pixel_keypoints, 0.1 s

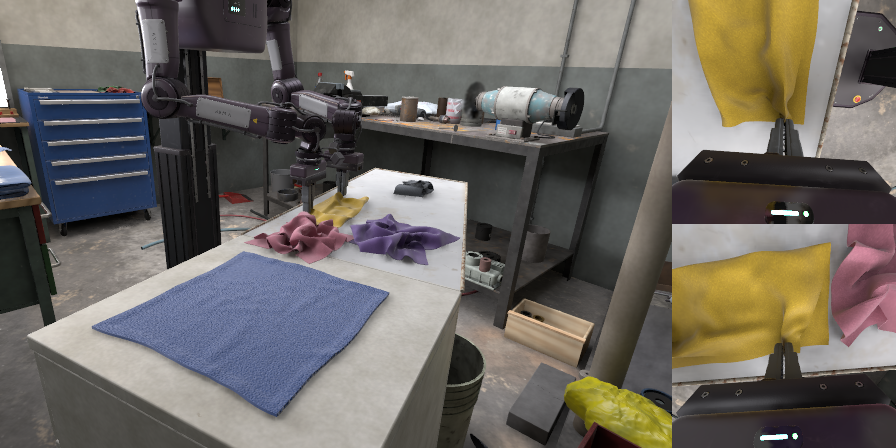R -75 -45 1113, -4 94 34, -45 29 -85, 3. L 18 -100 1278, -4 94 34, -89 -19 40, 2. Base. Camera 1160, 4 -94 -34

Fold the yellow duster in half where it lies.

R472410499474474502468478496 L507394501501450503509453500 B500500500
